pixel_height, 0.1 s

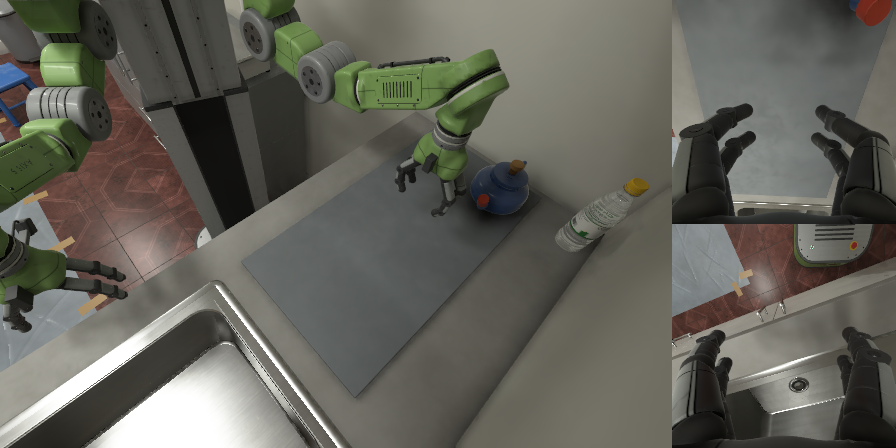R -430 566 203, 0 100 0, 91 0 40, 126, tips 18 -74 147, 18 74 147, -18 74 147, -18 -74 147. L 212 514 427, 0 100 1, 71 0 -71, 69, tips 19 42 146, 18 -43 146, -18 -43 147, -18 42 147. Base. Camera 652, 4 83 56, 100 -5 0

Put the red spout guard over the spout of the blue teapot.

done
